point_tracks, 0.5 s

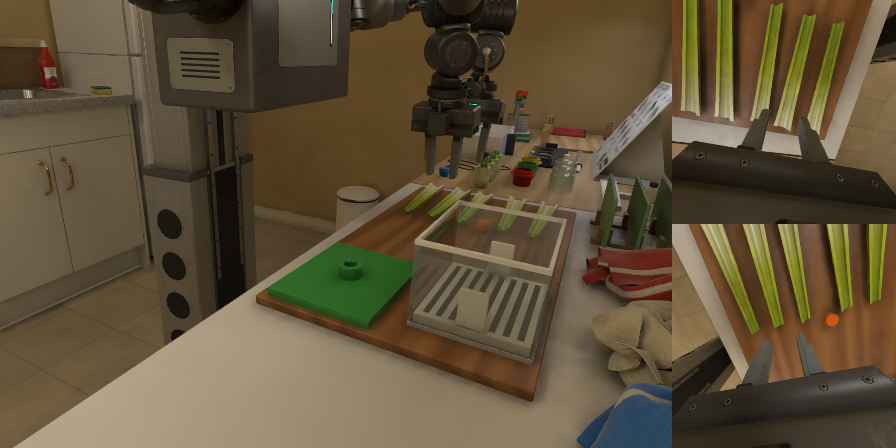R 199 -102 845, 4 89 45, 85 21 -49, 34. L 287 -149 979, -11 96 24, -85 -21 48, 39. Base. Camera 318, 3 -93 -35
0: (445.3, 104.2, 0.791)
1: (427.0, 166.6, 0.858)
2: (454.9, 171.0, 0.831)
10: (476.7, 97.8, 0.950)
11: (453.4, 152.8, 0.994)
12: (480.4, 156.6, 0.965)
base: (0.000, 0.000, 0.000)

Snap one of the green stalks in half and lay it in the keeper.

0: (440.6, 130.0, 0.829)
1: (423.6, 187.5, 0.898)
2: (450.1, 192.3, 0.871)
10: (471.5, 119.6, 0.992)
11: (449.5, 171.5, 1.035)
12: (475.3, 175.6, 1.006)
